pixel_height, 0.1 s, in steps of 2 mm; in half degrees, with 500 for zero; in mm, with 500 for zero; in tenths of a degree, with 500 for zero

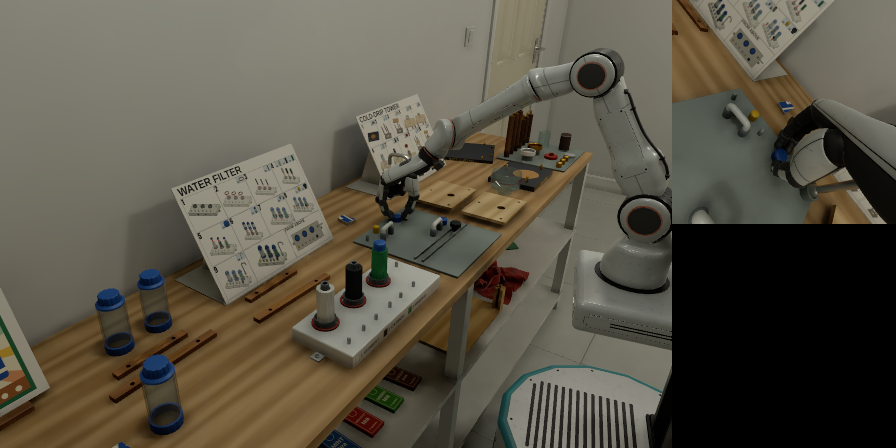R 186 705 1499, 0 100 1, -97 0 25, 21, tips 22 45 177, 33 87 178, 9 88 178, -14 58 84, -30 58 76. Base. Camera 1517, 0 44 90, 100 0 0

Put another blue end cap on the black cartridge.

R396208416500500500485t501513497i499495499m500493498r500501497l500501498 B500500500
